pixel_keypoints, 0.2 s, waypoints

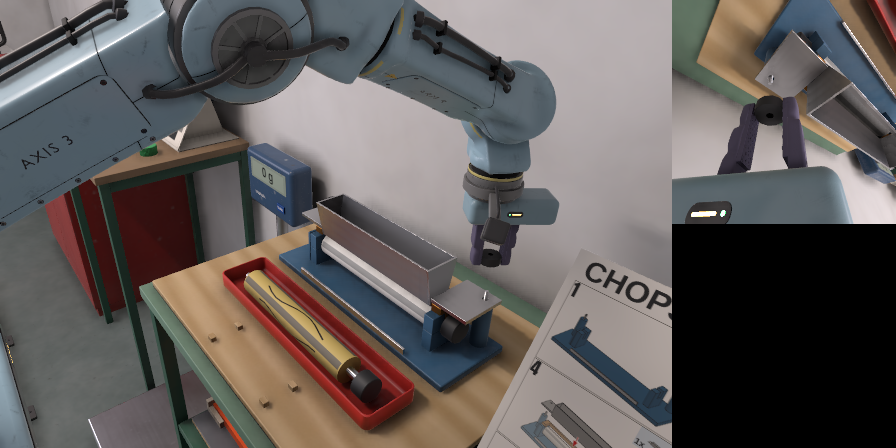R 186 39 663, -1 87 49, -100 0 -1, 25. Base. Camera 533, 1 -87 -49

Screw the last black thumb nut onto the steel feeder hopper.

R657445533650567530636566530 B500500500
